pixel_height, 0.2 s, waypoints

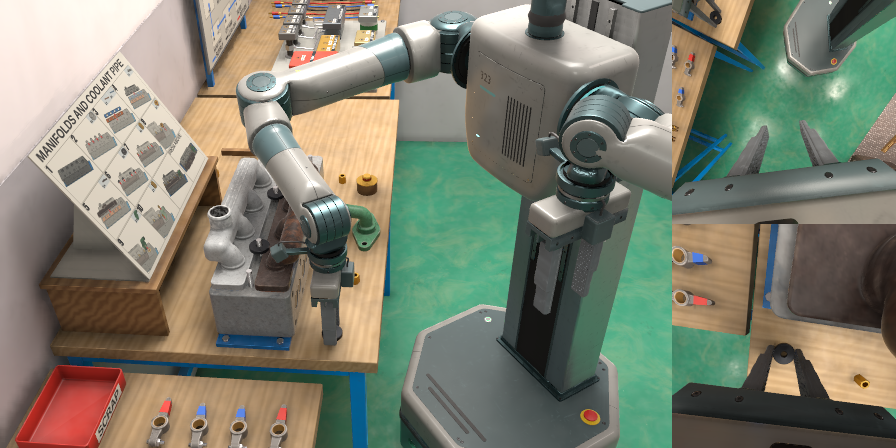R -51 956 941, -1 100 0, 11 0 99, 38. L 286 681 726, 0 100 0, 88 0 47, 58. Base. Camera 970, -3 60 80, 100 4 0

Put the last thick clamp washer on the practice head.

R330326021500500500462 L561293288 B500500500
